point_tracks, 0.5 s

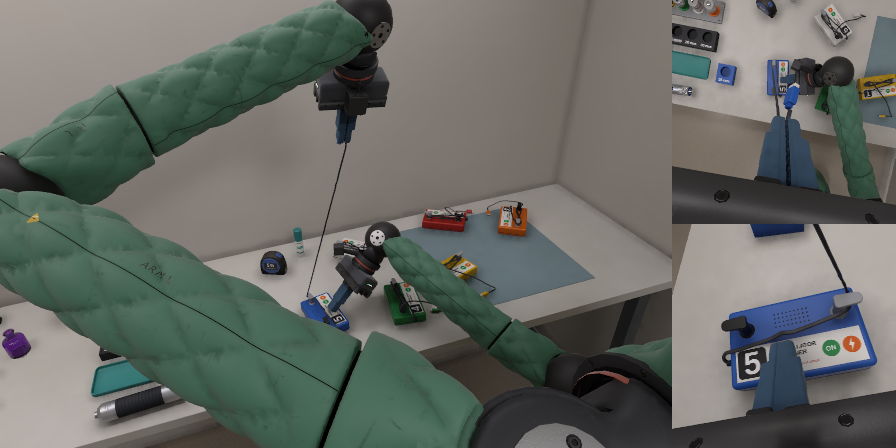R -5 205 1168, -57 80 16, -44 -46 77, 0. L 14 -157 821, -11 62 78, 97 -11 22, 1. Camera 845, -8 -84 -54
0: (360.8, 267.1, 1.150)
1: (334.7, 307.4, 1.161)
2: (331.2, 302.6, 1.176)
10: (352.0, 74.5, 0.727)
11: (348.4, 133.1, 0.823)
12: (337.0, 133.9, 0.818)

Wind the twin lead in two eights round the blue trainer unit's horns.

0: (360.5, 269.8, 1.153)
1: (335.0, 310.3, 1.164)
2: (331.4, 305.4, 1.180)
10: (419.5, 110.0, 0.726)
11: (408.9, 165.7, 0.820)
12: (397.9, 166.7, 0.816)
